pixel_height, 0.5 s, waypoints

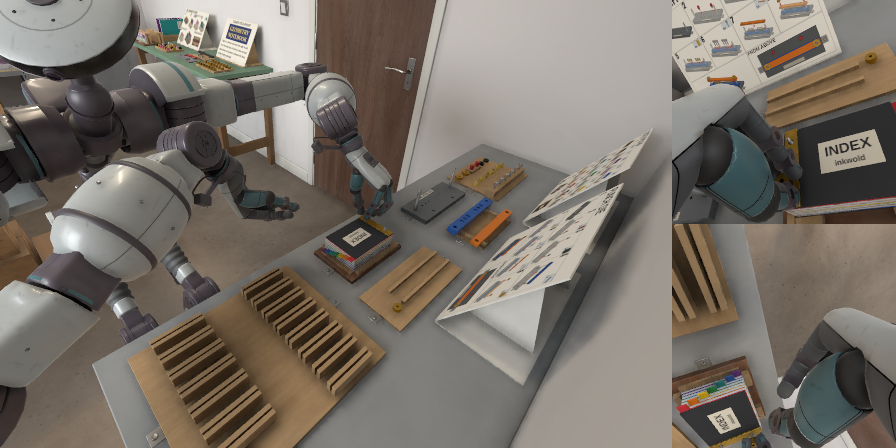R -85 441 605, 92 33 19, -38 83 41, 4, tips 21 41 153, 24 76 154, 9 54 93. L 114 499 700, 0 100 0, -89 0 46, 7, tips 21 -41 154, 34 -64 155, 8 -74 154. Base. Camera 584, 4 62 79, 100 -6 0

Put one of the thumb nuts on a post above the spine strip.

R287209143500500500501t500500500i500500500m500500500 L366211080500514500493t502490498i498506498m500504498 B500500500
